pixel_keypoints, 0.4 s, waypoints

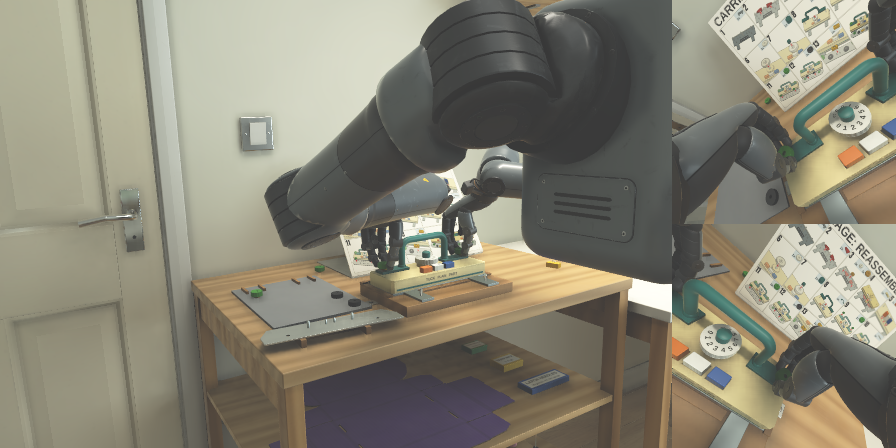R 281 56 1181, 5 98 17, -50 -12 86, 16, tips 16 32 123, 25 63 124, 6 66 124, -13 41 63. L 104 78 1090, 3 98 18, 46 15 -87, 16, tips 18 -30 123, 25 -62 124, 6 -64 124, -13 -40 63. Base. Camera 356, -4 -98 -18

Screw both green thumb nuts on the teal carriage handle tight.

R621455500621535506621532497t503525490i499487496m500486494r500500495 L546468497546554503548551493t501475490i499513495m500513494r500500496 B500500500
